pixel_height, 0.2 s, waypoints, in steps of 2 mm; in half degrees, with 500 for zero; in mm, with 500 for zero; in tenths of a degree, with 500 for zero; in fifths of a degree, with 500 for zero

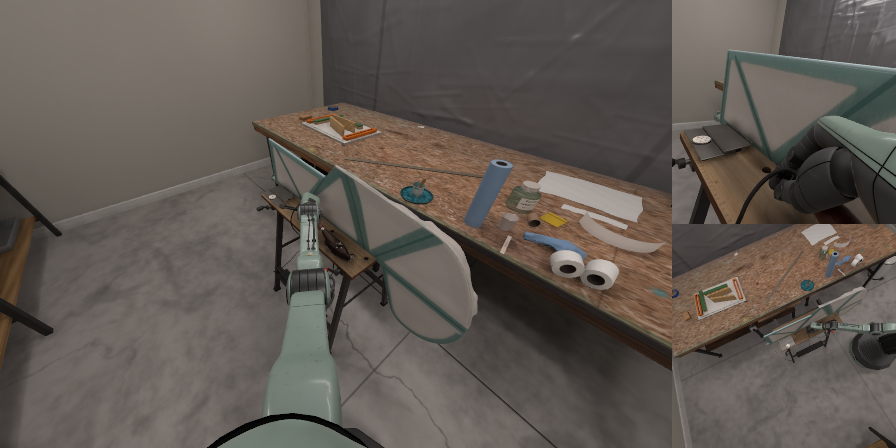R -162 648 861, -37 83 42, 31 -32 90, 0, tips 19 56 147, 29 63 151, 5 62 148, -16 59 146. Base. Head -31 40. Camera 1451, 0 65 76, 100 0 0

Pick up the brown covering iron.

R301210399t501488501i498505499m500508502r500508500 B500500500 E500500
